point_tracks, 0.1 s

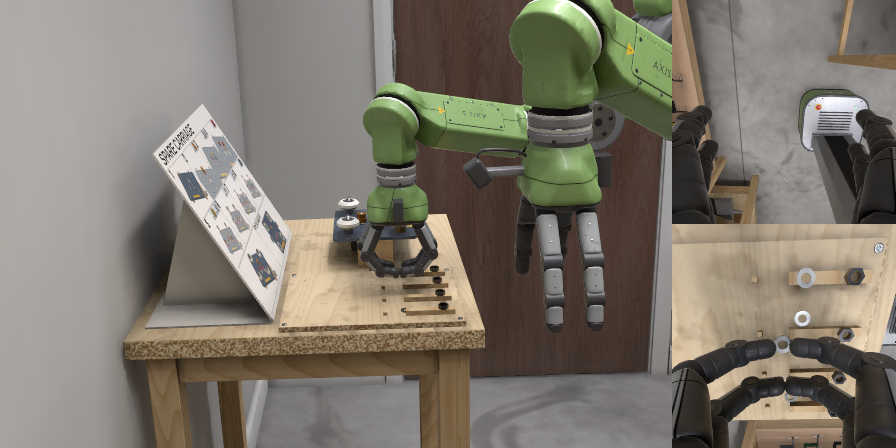R 98 81 1332, 5 95 30, 100 -4 -4, 10, tips 18 -14 131, 18 13 130, -18 8 128, -18 -7 128. L 219 63 857, 5 95 30, 1 -30 95, 126, tips 18 74 147, 18 -74 147, -18 -74 147, -18 74 147. Base. Camera 1336, -5 -95 -30
0: (396.0, 200.7, 1.296)
1: (388.2, 275.4, 1.332)
2: (407.7, 274.8, 1.331)
3: (0.018, -0.014, 0.131)
4: (0.018, 0.013, 0.130)
5: (-0.018, 0.008, 0.128)
6: (-0.018, -0.007, 0.128)
10: (557.6, 169.6, 0.821)
11: (538.3, 261.4, 0.927)
12: (573.3, 315.8, 0.787)
13: (0.018, 0.074, 0.147)
14: (0.018, -0.074, 0.147)
15: (-0.018, -0.074, 0.147)
16: (-0.018, 0.074, 0.147)
base: (0.000, 0.000, 0.000)

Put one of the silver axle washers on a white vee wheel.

0: (385.3, 176.0, 1.333)
1: (381.4, 249.1, 1.369)
2: (394.0, 248.7, 1.368)
3: (0.018, -0.010, 0.129)
4: (0.018, 0.007, 0.128)
5: (-0.018, 0.007, 0.127)
6: (-0.018, -0.006, 0.127)
10: (557.6, 169.4, 0.822)
11: (538.2, 261.3, 0.927)
12: (573.2, 315.5, 0.787)
